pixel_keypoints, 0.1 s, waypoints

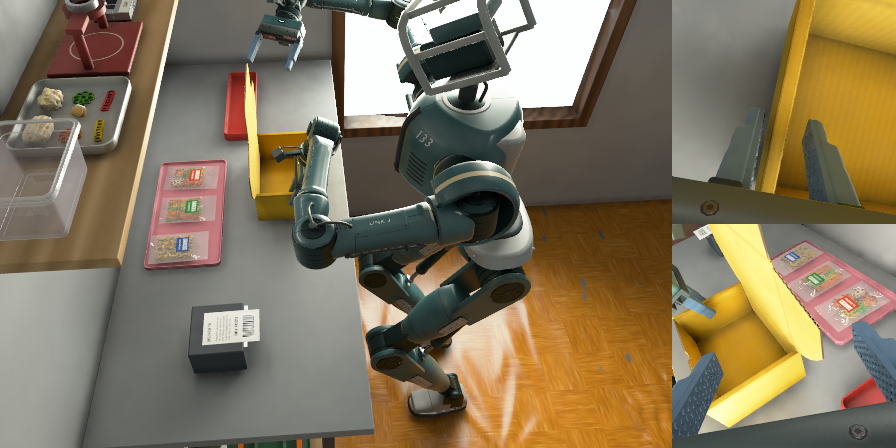R -173 -425 1546, -32 92 -21, -93 -27 23, 97. L -104 -71 1460, -36 63 68, -7 -75 66, 30. Base. Camera 1117, 0 -67 -74

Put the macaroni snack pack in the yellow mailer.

R449199500453263501415250499 L475394483459427493459466474 B500500500
